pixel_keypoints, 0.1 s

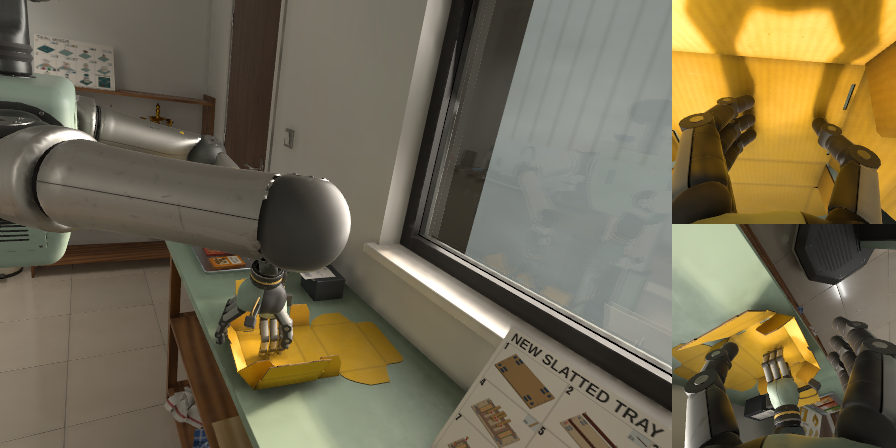R -166 227 836, -24 84 49, -97 -22 -9, 109, tips 0 -64 145, 23 62 147, 0 62 147, -23 62 147. L -182 306 1083, -15 94 30, -38 -34 86, 66, tips 0 43 145, 23 -41 146, 0 -41 146, -23 -41 146. Base. Camera 669, 15 -94 -31

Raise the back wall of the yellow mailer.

R441596522457675508405650526t500506500i500490500m500490499r500490500 L433619505426666502432693508t500499501i500490502m500503500r500500500 B500500500
